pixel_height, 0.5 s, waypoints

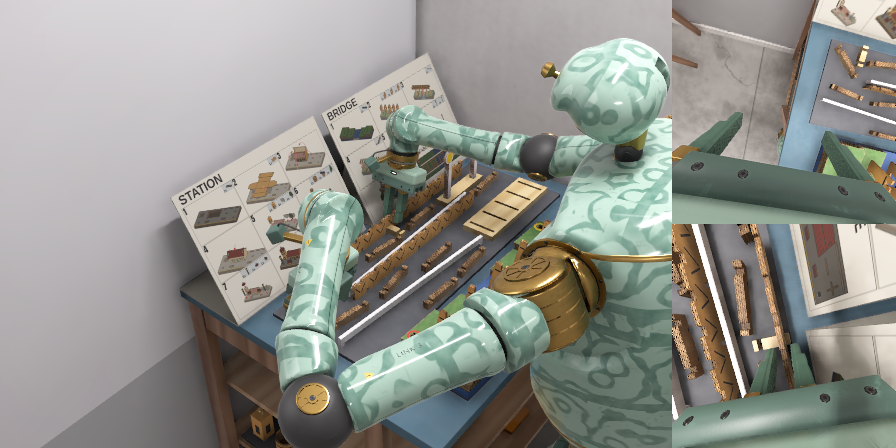R 77 996 1397, -16 97 -19, -75 1 66, 20. L -72 833 908, -15 98 13, 66 0 75, 110. Base. Camera 1037, -3 59 81, 100 5 0

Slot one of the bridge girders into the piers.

R392215037500500500480 L317312204 B500500500
